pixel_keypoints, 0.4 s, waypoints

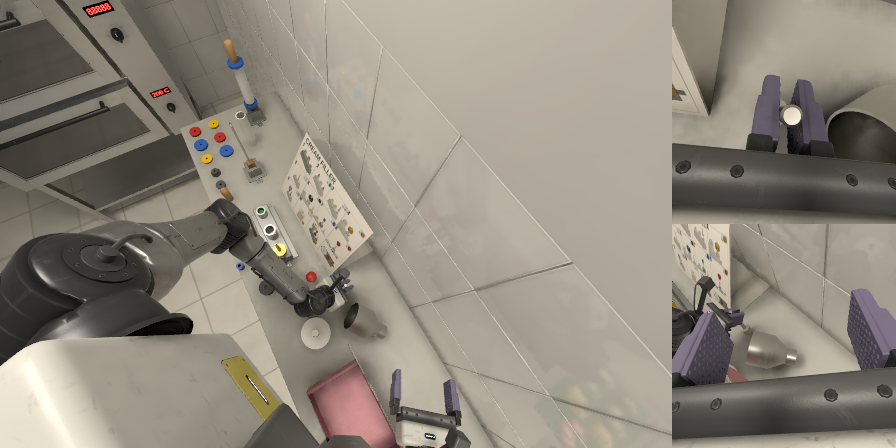R 174 318 538, 16 -73 66, 98 16 -6, 94. L 34 209 901, 61 -10 78, 52 79 -31, 11. Base. Head 45 69. Camera 1011, 0 -36 -93

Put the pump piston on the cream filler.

R589851499 L475595463501581471498573467 B500500500 E499500
